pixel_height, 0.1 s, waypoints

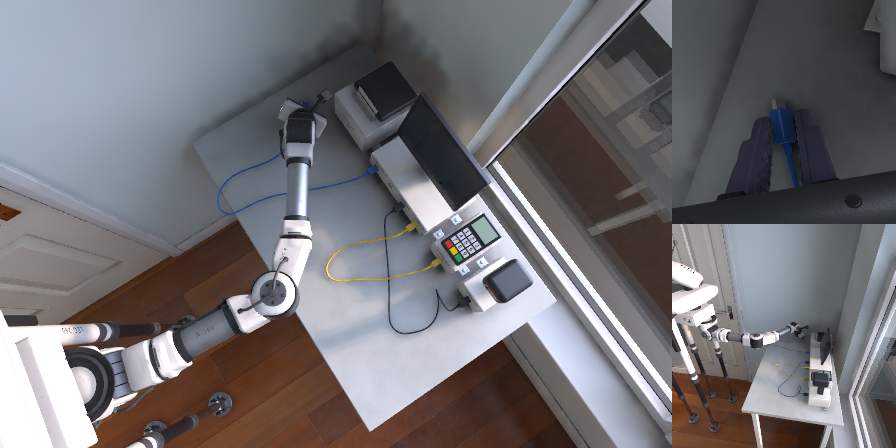R -85 1153 561, -1 76 65, 88 31 -35, 20. Base. Camera 1182, 0 98 21, 100 0 0

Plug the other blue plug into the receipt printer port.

R302107025499500498499 B500500500
